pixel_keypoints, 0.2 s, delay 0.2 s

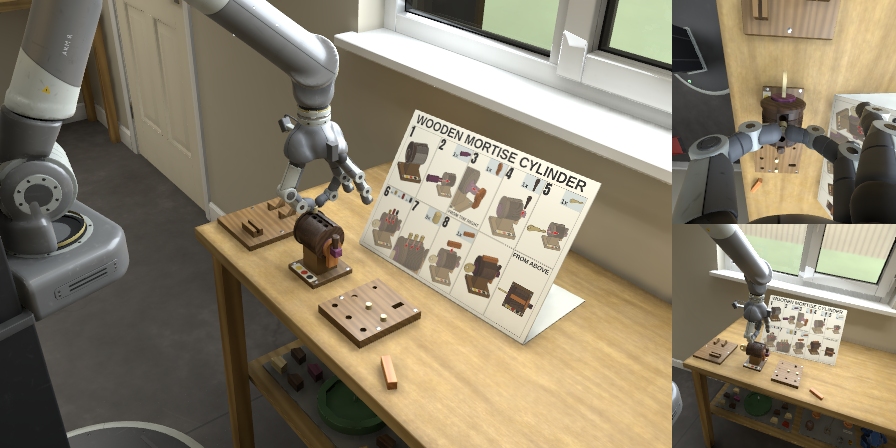R -39 -35 1314, 0 85 52, 81 -31 50, 3, tips 0 -15 158, 30 101 173, 0 11 160, -30 101 173. Camera 1597, 0 -85 -52

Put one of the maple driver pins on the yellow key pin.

R478397508474484508482480506t500503498i500500500m500496497r500500500
